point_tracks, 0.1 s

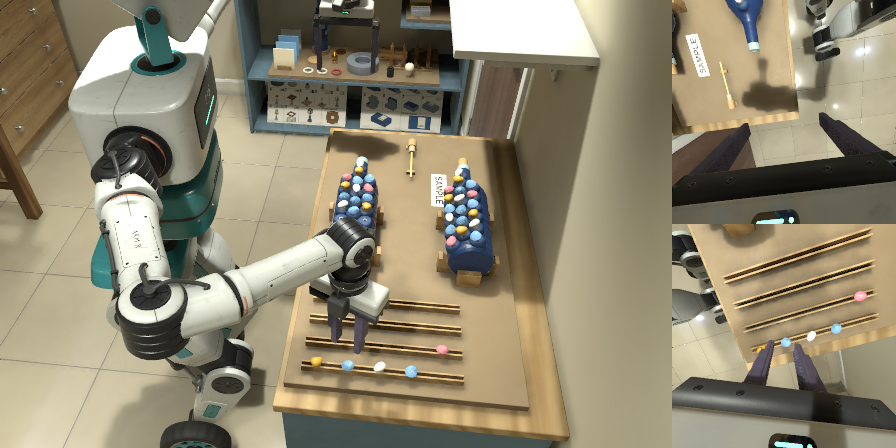R 22 213 1045, 0 71 70, 86 36 -37, 36. L 27 -414 1488, 0 72 69, -99 -7 8, 128. Base. Camera 988, 0 -72 -69
0: (347.7, 298.2, 0.961)
1: (333.7, 332.4, 1.056)
2: (360.3, 345.6, 1.035)
10: (345.8, 20.0, 1.405)
11: (317.1, 63.0, 1.494)
12: (373.5, 65.9, 1.483)
base: (0.000, 0.000, 0.000)

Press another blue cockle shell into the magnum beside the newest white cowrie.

0: (347.2, 311.9, 0.971)
1: (333.6, 344.7, 1.065)
2: (359.6, 358.5, 1.044)
10: (345.8, 20.1, 1.406)
11: (317.2, 63.0, 1.495)
12: (373.6, 66.0, 1.483)
